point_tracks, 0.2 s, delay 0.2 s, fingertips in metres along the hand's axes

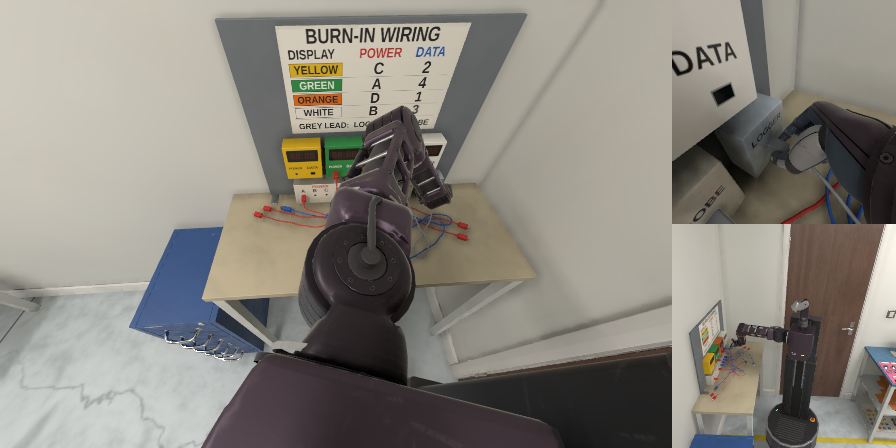R 336 -112 793, -15 -2 99, 97 -18 14, 7, tips 12 26 104, 12 55 106, 6 37 52, -9 36 47, -18 35 43. Base. Head -78 52. Camera 605, 0 -61 -79
0: (452.3, 186.7, 0.675)
1: (426.3, 191.9, 0.791)
2: (433.3, 190.6, 0.795)
3 thumb: (0.012, 0.026, 0.104)
4 index: (0.012, 0.055, 0.106)
5 middle: (0.006, 0.037, 0.052)
6 ring: (-0.009, 0.036, 0.047)
7 little: (-0.018, 0.035, 0.043)
base: (0.000, 0.000, 0.000)
head: (-1.360, 0.909)

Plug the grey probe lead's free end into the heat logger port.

0: (454.7, 186.3, 0.633)
1: (427.3, 191.5, 0.751)
2: (437.5, 190.4, 0.754)
3 thumb: (0.012, 0.019, 0.105)
4 index: (0.012, 0.060, 0.105)
5 middle: (0.006, 0.036, 0.060)
6 ring: (-0.009, 0.034, 0.052)
7 little: (-0.018, 0.033, 0.047)
